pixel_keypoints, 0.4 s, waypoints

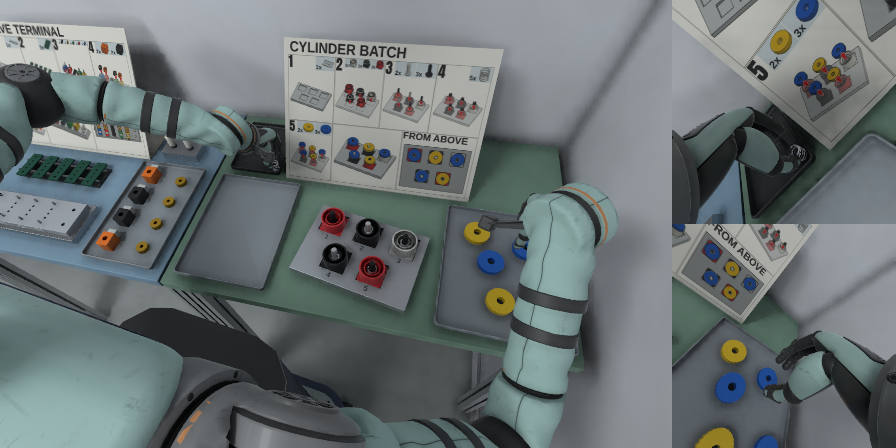R 312 15 608, 8 54 84, 47 -76 45, 32, tips 13 17 105, 20 62 106, 6 62 105. L -151 -153 866, 8 54 84, -29 81 -50, 16, tips 12 -25 104, 20 -54 105, 6 -54 105. Base. Camera 661, -8 -55 -83

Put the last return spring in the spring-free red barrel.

R713444499680531498687492501t500500500i500500500m500500500 L425349509436414510439400506t500498500i500501500m500502500 B500500500
